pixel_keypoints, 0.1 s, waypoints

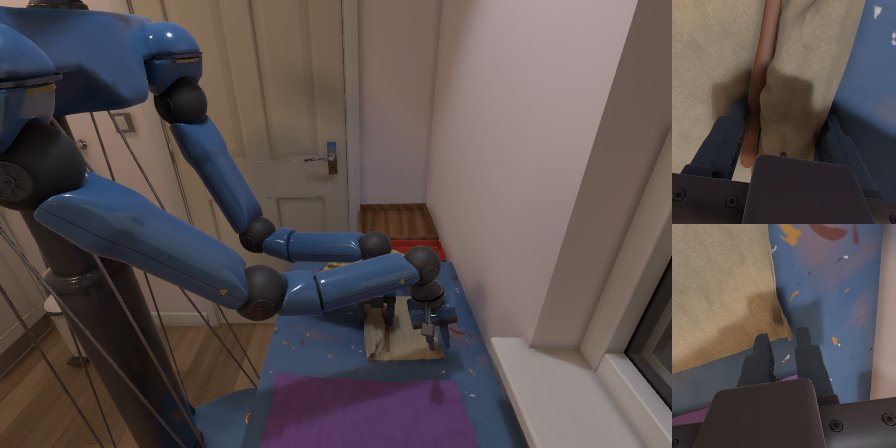R 234 269 803, 28 85 45, 96 -22 -19, 22. L 105 249 922, 6 87 48, -100 4 5, 63. Base. Camera 1504, -5 -87 -48

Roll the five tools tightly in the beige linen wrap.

R592615500591676500610671500 L532585499523641500551637497 B500500500
